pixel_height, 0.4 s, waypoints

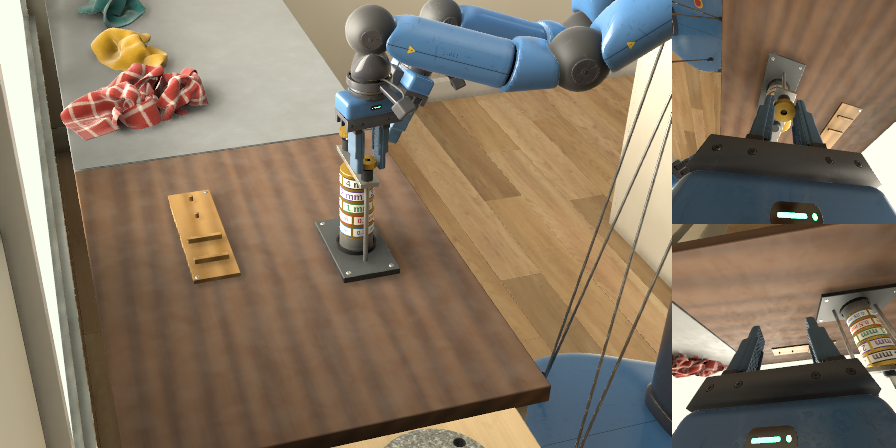R 91 895 1683, -43 89 -16, 34 0 -94, 60. L 53 821 1427, 0 100 0, -91 0 -40, 28. Base. Camera 1028, 0 55 83, 100 0 0

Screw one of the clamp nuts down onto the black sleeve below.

R383126133500500500500 L366160208500603500472 B500500500
